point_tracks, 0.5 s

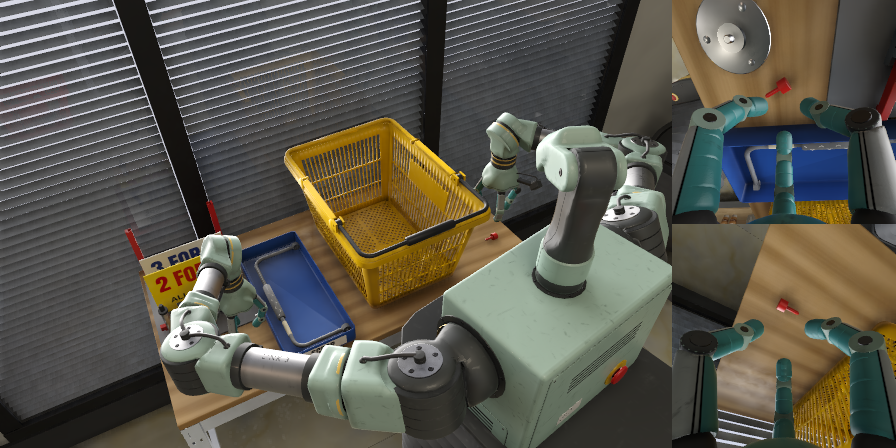R 425 -40 1407, 9 74 67, -92 32 -24, 47, tips 0 -31 147, 27 16 146, -27 16 146. L -214 238 1233, 8 74 67, -78 -37 51, 37, tips 0 27 147, 23 -13 147, -23 -13 147. Base. Camera 1054, -8 -74 -67
0: (500.4, 171.6, 1.327)
1: (505.4, 204.0, 1.415)
2: (484.2, 212.0, 1.399)
3: (0.000, -0.031, 0.147)
4: (0.027, 0.016, 0.146)
5: (-0.027, 0.016, 0.146)
10: (232.2, 291.4, 1.153)
11: (234.8, 319.5, 1.248)
12: (251.8, 331.0, 1.218)
13: (0.000, 0.027, 0.147)
14: (0.023, -0.013, 0.147)
15: (-0.023, -0.013, 0.147)
base: (0.000, 0.000, 0.000)

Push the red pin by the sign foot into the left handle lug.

0: (497.4, 190.6, 1.368)
1: (502.3, 220.8, 1.456)
2: (481.7, 228.7, 1.440)
5: (-0.028, 0.016, 0.146)
10: (234.3, 299.8, 1.170)
11: (236.6, 327.0, 1.264)
12: (253.6, 338.3, 1.235)
14: (0.024, -0.013, 0.147)
15: (-0.024, -0.013, 0.147)
